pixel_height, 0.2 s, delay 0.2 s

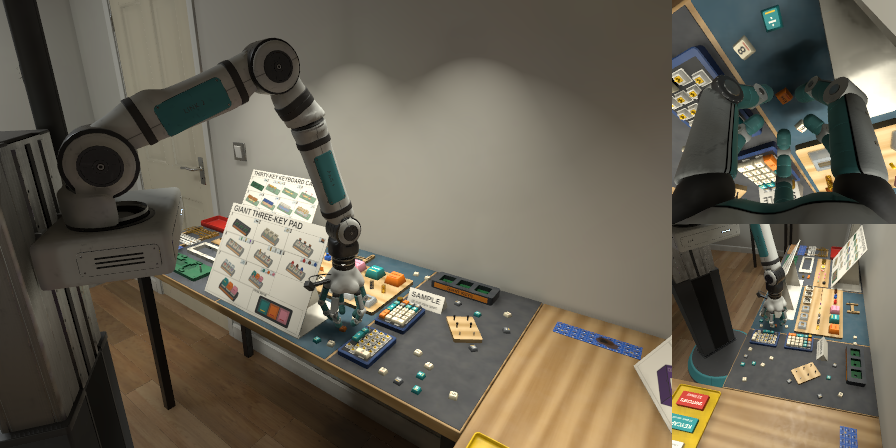R 10 602 938, 0 100 0, 45 0 89, 49, tips 0 -32 146, 31 -10 146, 19 26 146, -19 26 146, -31 -10 146. Base. Camera 644, -1 34 94, 100 2 0

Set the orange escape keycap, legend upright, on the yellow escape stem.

R342321023500500500487t500508500i493502500m495493500r505494500l508503500 B500500500
